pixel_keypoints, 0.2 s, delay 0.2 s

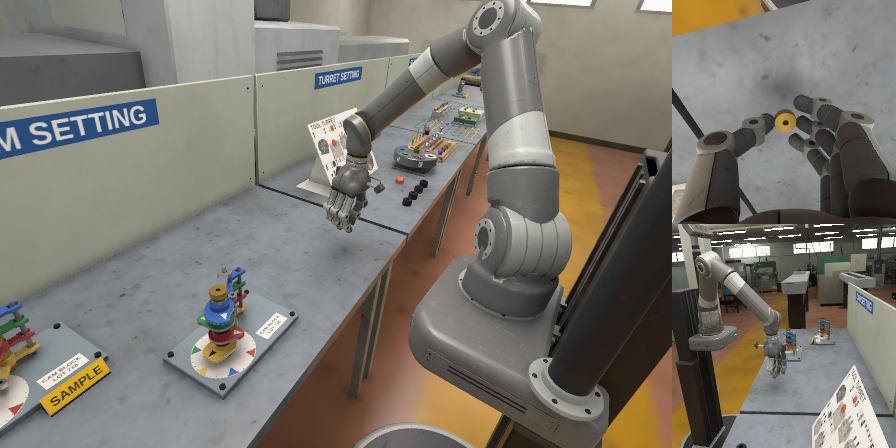R 32 -11 1096, -13 88 46, -69 25 -68, 27, tips 0 -24 175, 30 21 177, 0 26 179, -30 18 177. Base. Camera 1482, 9 -86 -50

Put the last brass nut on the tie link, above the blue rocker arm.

R494436406491494408486500410t500504499i500501500m500493498r500500500
